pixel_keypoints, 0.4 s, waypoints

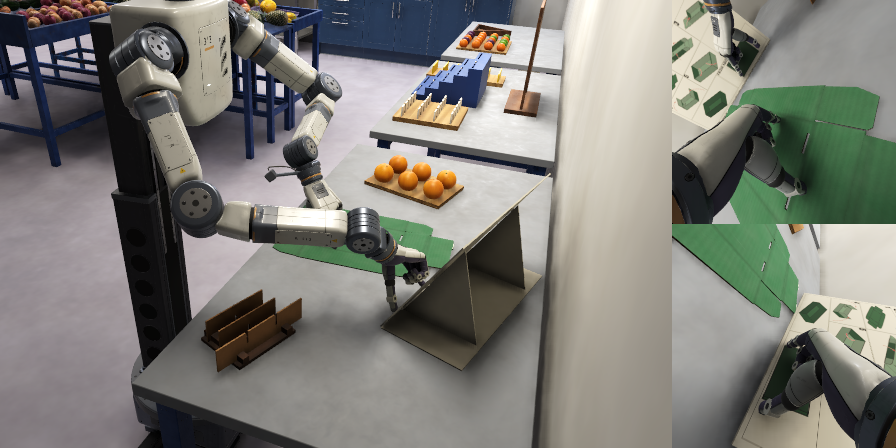R 161 154 1227, 29 92 25, 59 -38 71, 69, tips 20 -9 123, 15 106 124, 6 44 75, -10 40 66, -22 39 60. L -36 24 1481, 7 82 57, -53 -45 72, 73, tips 15 12 122, 15 -108 123, 6 -44 74, -10 -40 66, -22 -39 60. Base. Camera 1624, 4 -87 -50

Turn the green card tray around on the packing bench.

R562536493569624496585596495t490503500i500500501m500500500r500500500l500499501 L482462509479508505494528512t504496501i501501500m500500500r499500500l501500500 B500500500
